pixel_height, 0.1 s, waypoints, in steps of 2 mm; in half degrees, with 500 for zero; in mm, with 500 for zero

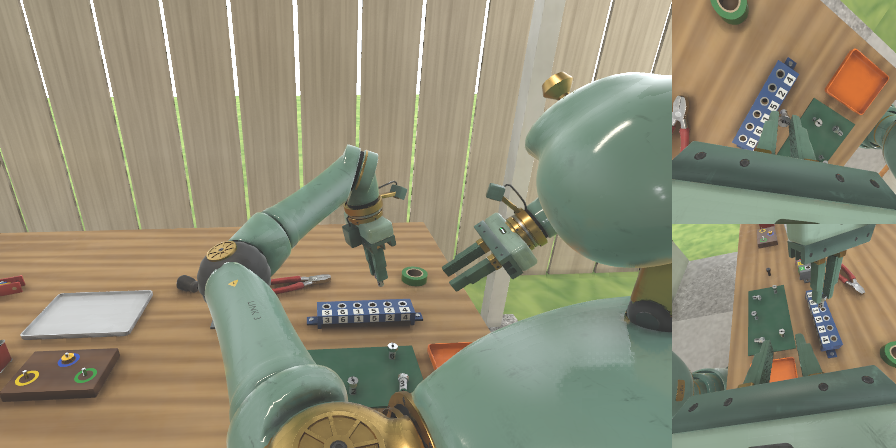R 202 376 614, -78 63 -1, -7 -8 99, 32. L 81 417 697, 23 97 3, 38 -6 -92, 16. Camera 1370, 0 41 91, 100 0 0

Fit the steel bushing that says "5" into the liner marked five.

R460272499500500500500 L372275463497499524490
